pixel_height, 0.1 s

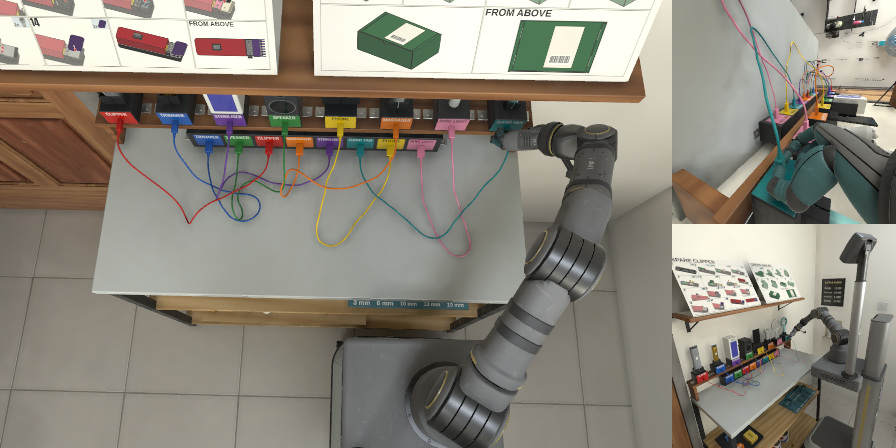R 359 1014 513, 1 74 67, -99 9 -9, 2, tips 16 29 90, 16 49 92, 6 38 53. Base. Camera 1145, 0 96 29, 100 0 0

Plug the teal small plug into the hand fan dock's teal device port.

R505129130501518527498t501523484i505477481m500500500 B500500500
